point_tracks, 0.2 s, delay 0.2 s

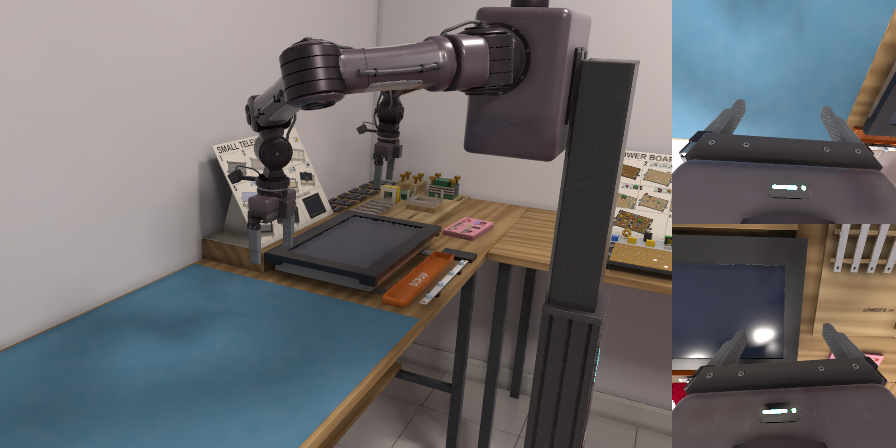R 145 -134 1938, -7 94 33, 37 -28 89, 110. L -132 52 1320, -4 95 30, 47 -25 85, 110. Base. Camera 604, 3 -96 -29
0: (386.5, 140.4, 1.898)
1: (376.0, 184.0, 1.880)
2: (388.9, 174.6, 1.996)
10: (271.8, 192.3, 1.284)
11: (288.1, 239.6, 1.375)
12: (253.4, 257.4, 1.265)
base: (0.000, 0.000, 0.000)

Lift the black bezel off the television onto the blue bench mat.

0: (394.2, 136.1, 1.912)
1: (383.4, 179.1, 1.892)
2: (399.9, 171.3, 2.002)
10: (271.5, 191.9, 1.283)
11: (287.8, 239.2, 1.375)
12: (253.1, 257.1, 1.265)
